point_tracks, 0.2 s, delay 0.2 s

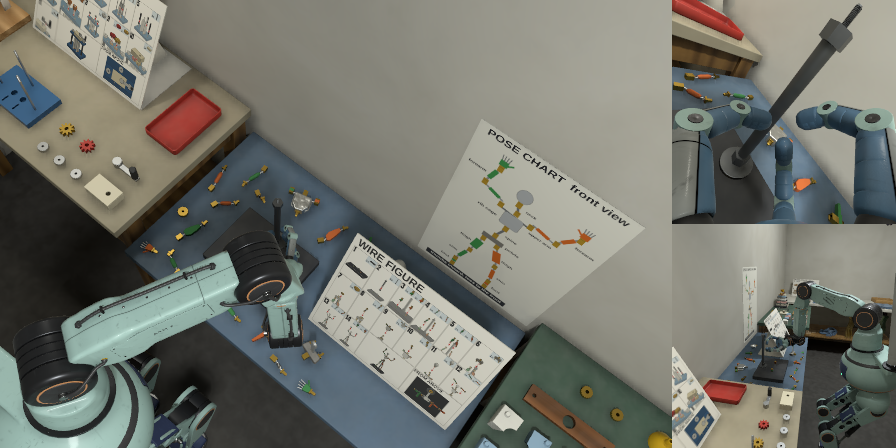R -134 16 1525, -9 -89 46, 100 -7 5, 26, tips 0 -21 132, 18 11 133, -18 10 133. Base. Camera 2192, 9 -44 -89
0: (281.6, 275.8, 1.471)
1: (269.5, 230.2, 1.524)
2: (288.9, 228.8, 1.526)
3: (0.000, -0.021, 0.132)
4: (0.018, 0.011, 0.133)
5: (-0.018, 0.010, 0.133)
base: (0.000, 0.000, 0.000)

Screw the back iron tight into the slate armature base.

0: (296.2, 267.8, 1.412)
1: (270.2, 235.0, 1.487)
2: (285.4, 222.4, 1.475)
3: (0.000, -0.022, 0.132)
4: (0.019, 0.011, 0.133)
5: (-0.019, 0.011, 0.133)
